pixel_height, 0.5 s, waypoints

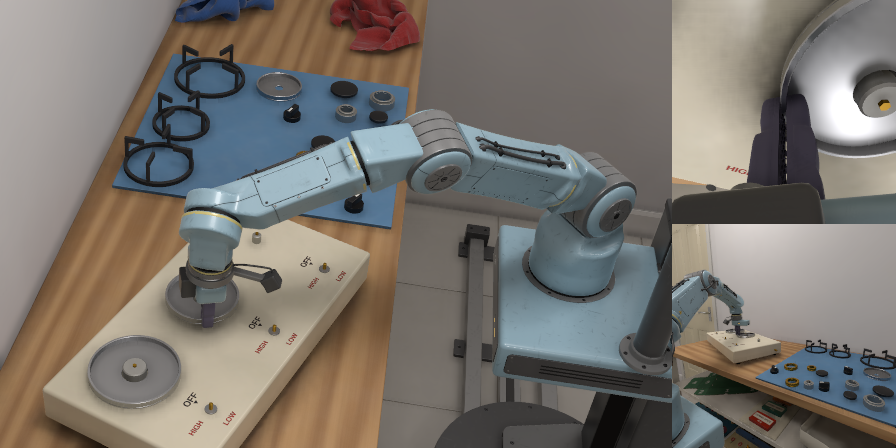R -86 1160 1154, -2 100 0, -24 -1 97, 2. Base. Camera 1252, 6 64 77, 100 -9 0

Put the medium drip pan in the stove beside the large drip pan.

R207317090500500501515 B500500500
